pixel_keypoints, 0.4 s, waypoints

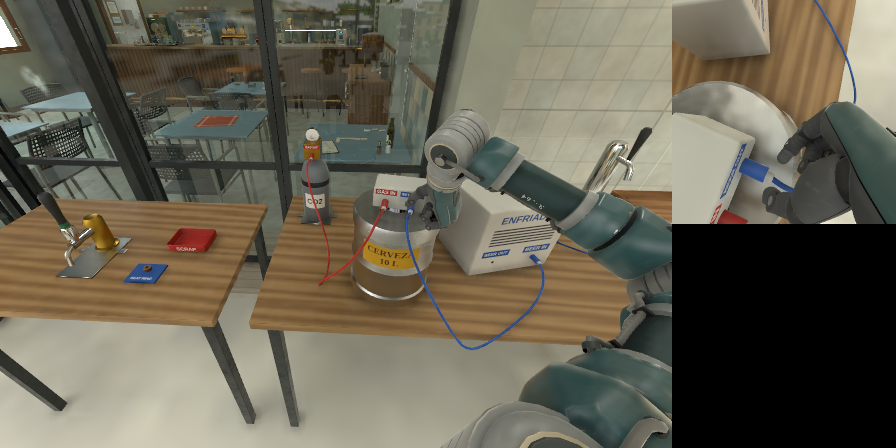R 179 -33 626, -45 20 87, 78 57 27, 14, tips 15 26 124, 15 67 125, 6 43 74, -10 40 66, -21 39 60. Base. Head -44 36. Camera 667, 0 -81 -59

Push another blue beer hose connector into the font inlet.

R654446404591465414605482420t500500500i500500500m500500500r500500500l500500500 B500500500
